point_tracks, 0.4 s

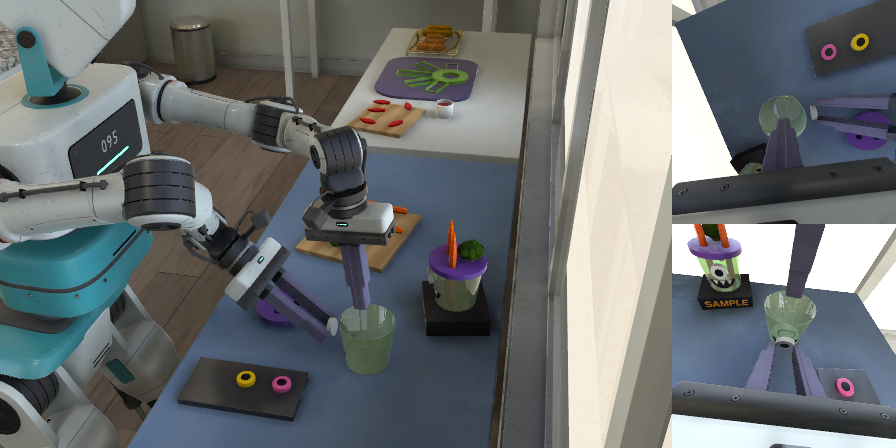R -20 170 1229, 77 64 6, -35 49 -80, 28. L 40 120 1169, 15 87 48, -92 -5 38, 0. Base. Camera 841, -3 -85 -52
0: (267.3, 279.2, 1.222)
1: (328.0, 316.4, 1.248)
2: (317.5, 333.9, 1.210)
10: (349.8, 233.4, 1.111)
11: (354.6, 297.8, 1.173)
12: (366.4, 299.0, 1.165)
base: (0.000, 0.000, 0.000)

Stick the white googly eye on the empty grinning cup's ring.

0: (268.6, 280.0, 1.221)
1: (328.5, 318.3, 1.245)
2: (319.5, 333.5, 1.212)
10: (350.5, 235.0, 1.113)
11: (355.2, 299.3, 1.174)
12: (367.0, 300.5, 1.166)
